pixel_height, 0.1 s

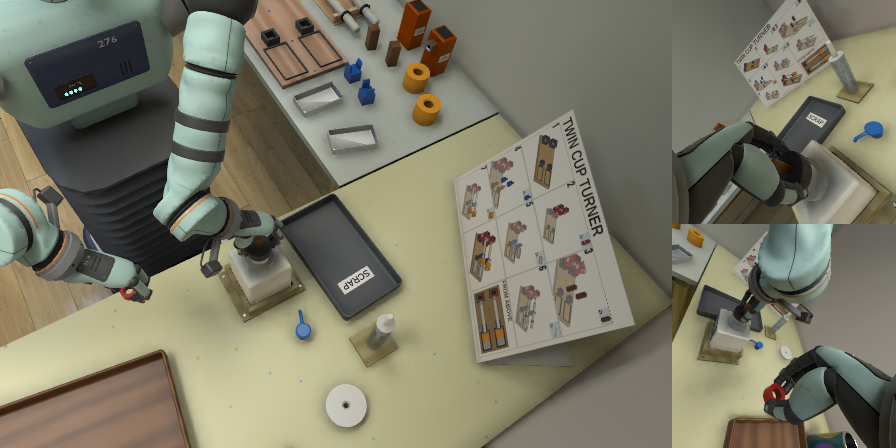R -232 727 274, 0 100 0, 99 0 -17, 18, tips 13 23 104, 18 54 105, 3 52 105. L -52 806 392, 0 100 0, -89 0 -45, 38, tips 13 -14 105, 18 -64 105, 4 -64 105. Base. Camera 973, 9 87 48, 99 -10 0

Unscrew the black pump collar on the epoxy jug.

R127288246500500500485t501508498i500494498m499497499 L258245169500502500485t501485497i500509498m500506499 B500500500
